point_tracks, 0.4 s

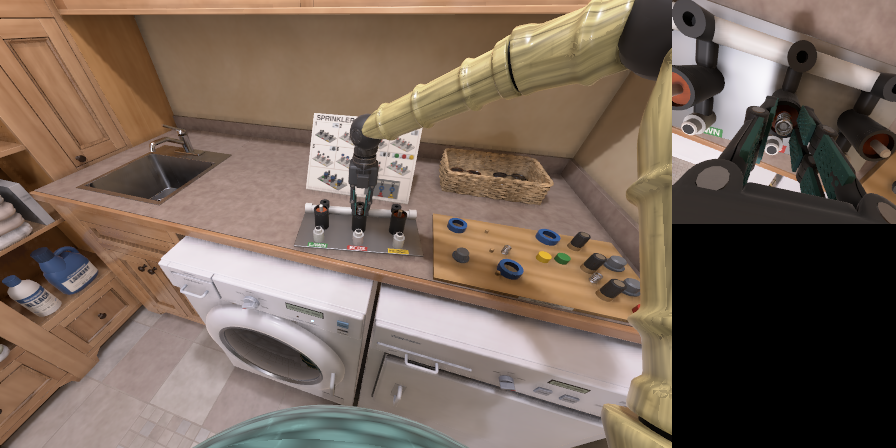R 77 -56 772, -1 77 64, 99 7 -8, 26. Base. Camera 558, 0 -76 -65
0: (362.4, 170.6, 0.696)
1: (352.1, 204.6, 0.774)
2: (366.8, 205.6, 0.771)
base: (0.000, 0.000, 0.000)

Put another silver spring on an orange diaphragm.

0: (363.5, 164.2, 0.683)
1: (353.0, 199.4, 0.762)
2: (367.9, 200.5, 0.758)
